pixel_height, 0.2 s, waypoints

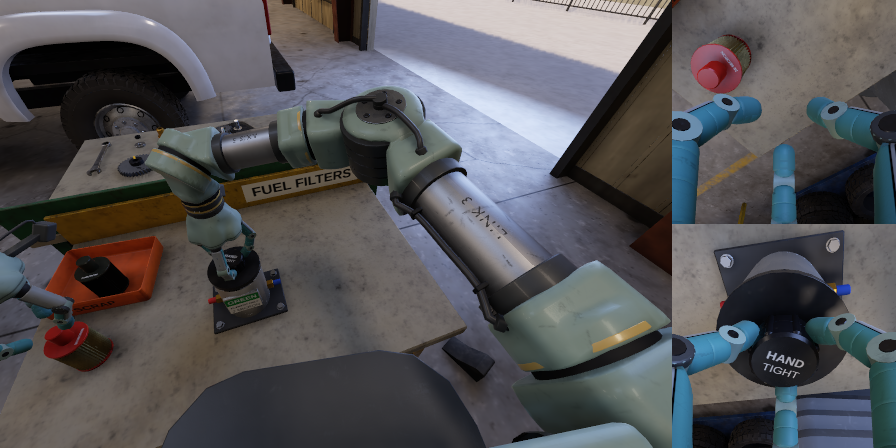R -215 449 326, 0 100 0, 95 0 -32, 40, tips 0 -28 146, 25 11 145, -24 16 146. L -432 387 164, 0 100 0, 99 0 17, 39, tips 0 27 146, 24 -14 146, -24 -14 146. Base. Camera 611, 0 72 69, 100 0 0

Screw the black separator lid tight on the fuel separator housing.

R231259164501619500485t500532483i460485473m537473470 L041324224500500500501t500500500i500500500m500500500 B500500500
